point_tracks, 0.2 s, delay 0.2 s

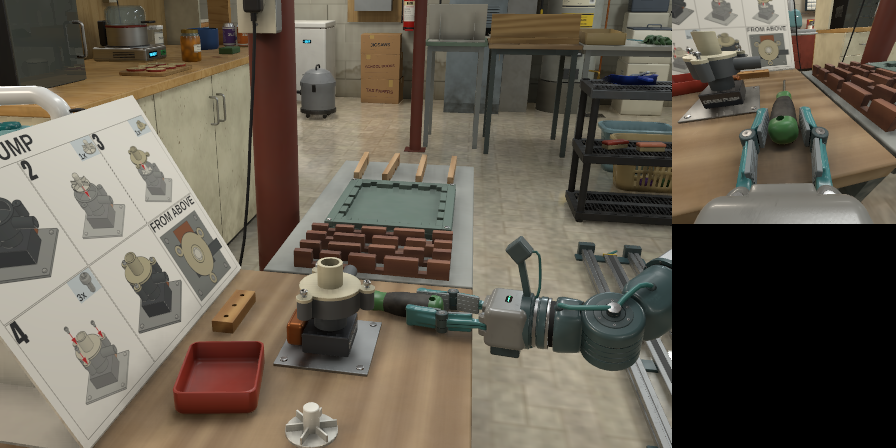R 114 109 826, -92 -8 38, 38 -32 87, 40. Base. Camera 407, 0 -94 -35
0: (515.8, 318.3, 0.781)
1: (415.6, 316.1, 0.801)
2: (427.4, 296.3, 0.852)
base: (0.000, 0.000, 0.000)

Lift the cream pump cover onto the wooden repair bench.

0: (516.6, 313.7, 0.779)
1: (415.2, 313.2, 0.795)
2: (428.8, 290.7, 0.854)
